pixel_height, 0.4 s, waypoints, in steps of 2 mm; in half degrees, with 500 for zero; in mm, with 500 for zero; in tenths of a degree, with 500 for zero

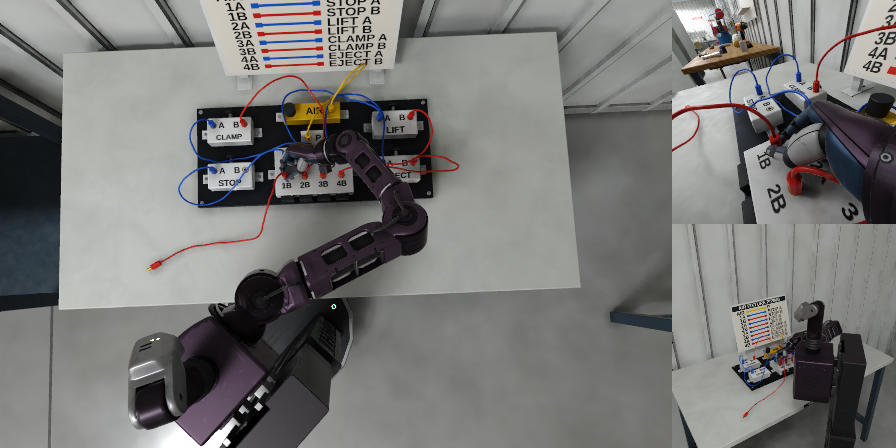R -133 1199 257, -49 67 -56, -75 1 66, 2, tips 20 29 104, 13 49 105, 6 38 52, -9 36 47, -18 36 43. Base. Camera 2113, -1 99 11, 100 1 0

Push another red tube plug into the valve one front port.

R286173460497502501509t492494500i499508500m500499507r500498506l501498507 B500500500
